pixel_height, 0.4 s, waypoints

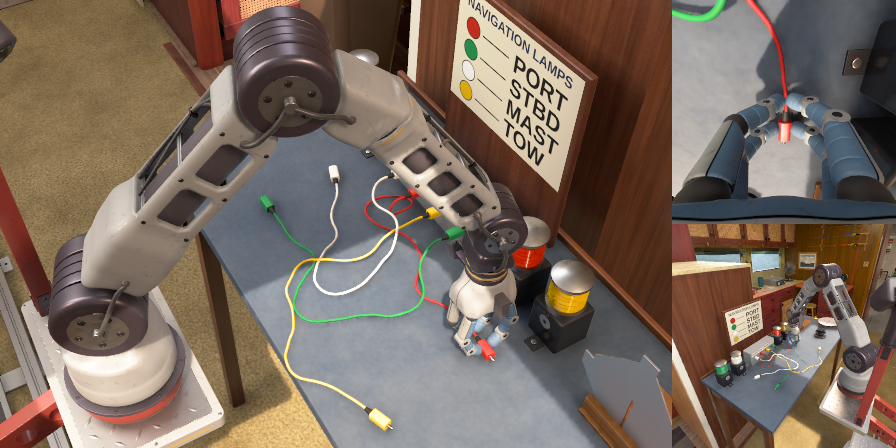R 200 1082 758, 2 100 -3, 88 0 47, 0, tips 18 -5 148, 18 11 148, -18 15 146, -18 -13 146. Base. Camera 1100, -1 74 68, 100 2 0

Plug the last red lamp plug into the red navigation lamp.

R476335017500500500501t500534475i500454464m500458471r500542471 B500500500
